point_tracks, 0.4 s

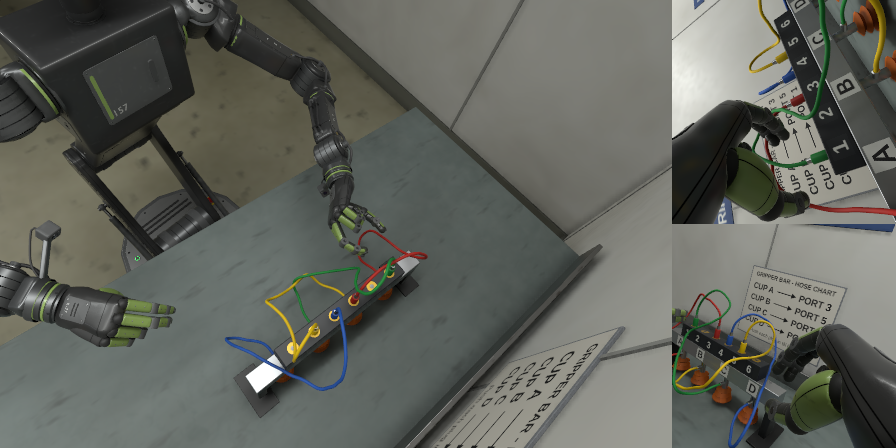R -296 148 659, 61 28 75, 75 10 -65, 26, tips 15 26 125, 24 67 125, 7 67 125, -10 40 66, -21 39 59. L 72 31 818, 76 63 -13, 58 -58 56, 60, tips 15 -9 125, 22 -84 125, 6 -85 125, -10 -41 63, -22 -40 57. Base. Camera 919, 12 -47 -87
0: (80.9, 302.1, 0.570)
1: (152.5, 308.0, 0.674)
2: (165.1, 314.6, 0.644)
3: (0.015, 0.026, 0.125)
4: (0.024, 0.067, 0.125)
5: (0.007, 0.067, 0.125)
6: (-0.010, 0.040, 0.066)
7: (-0.021, 0.039, 0.059)
10: (325.8, 201.8, 0.834)
11: (379.5, 226.5, 0.840)
12: (358.9, 249.8, 0.795)
13: (0.015, -0.009, 0.125)
14: (0.022, -0.084, 0.125)
15: (0.006, -0.085, 0.125)
16: (-0.010, -0.041, 0.063)
17: (-0.022, -0.040, 0.057)
base: (0.000, 0.000, 0.000)

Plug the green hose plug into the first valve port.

0: (81.4, 301.8, 0.570)
1: (152.8, 307.8, 0.674)
2: (165.4, 314.4, 0.644)
3: (0.015, 0.026, 0.124)
5: (0.007, 0.068, 0.125)
10: (332.2, 163.8, 0.833)
11: (385.9, 188.8, 0.840)
12: (365.6, 210.0, 0.794)
14: (0.023, -0.085, 0.126)
15: (0.005, -0.085, 0.125)
16: (-0.010, -0.041, 0.065)
17: (-0.022, -0.040, 0.059)
